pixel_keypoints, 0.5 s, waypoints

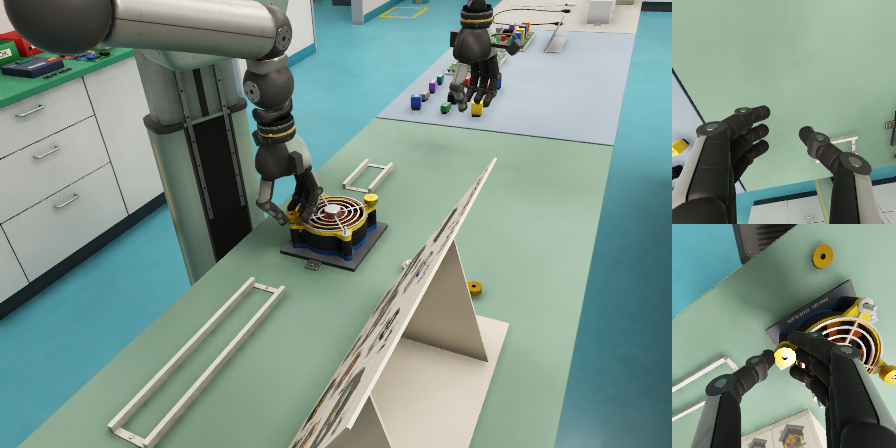R -79 -20 948, 10 82 56, 80 -40 44, 19, tips 0 -18 145, 23 14 145, 0 19 148, -23 13 145. L 277 -256 1112, 7 84 54, -71 41 -56, 35, tips 0 27 145, 23 -25 147, 0 -25 146, -23 -25 146. Base. Camera 573, -8 -84 -54

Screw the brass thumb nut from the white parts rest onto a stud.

R445388505449479516461483487t500507497i500500500m500491497r500500500 L637224500624320498641308501t500500500i500500499m500500500r500500500 B500500500
